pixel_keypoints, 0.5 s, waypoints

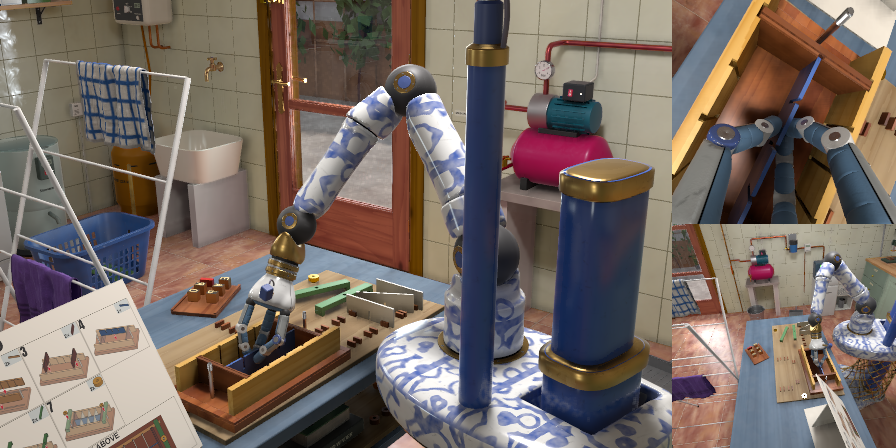R -150 239 1500, -31 95 -10, -79 -19 59, 0, tips 0 -10 146, 5 4 145, -6 4 145. Base. Camera 785, -2 -94 -33

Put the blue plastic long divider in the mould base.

R438600500422695500414690500t500499500i503500500m497500500
